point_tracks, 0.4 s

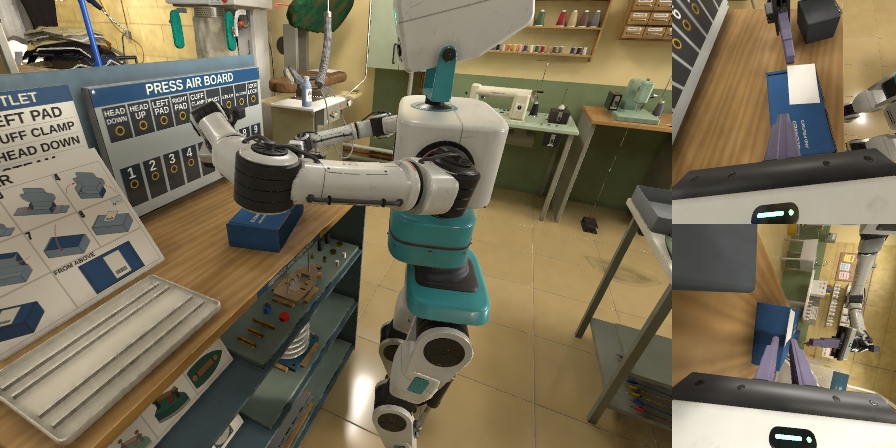R -160 -129 1135, -14 67 -72, 0 -73 -68, 20. L -230 -94 937, 8 44 90, 98 12 -15, 0. Base. Camera 525, 3 -87 -49
0: (293.9, 162.3, 1.222)
1: (285.9, 187.7, 1.149)
2: (284.7, 177.6, 1.121)
10: (232.9, 160.5, 0.829)
11: (251.9, 187.9, 0.935)
12: (244.8, 187.1, 0.938)
base: (0.000, 0.000, 0.000)

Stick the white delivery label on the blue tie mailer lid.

0: (292.0, 165.0, 1.204)
1: (283.7, 190.6, 1.129)
2: (282.5, 181.5, 1.105)
10: (232.8, 160.6, 0.829)
11: (251.9, 187.9, 0.935)
12: (244.8, 187.1, 0.938)
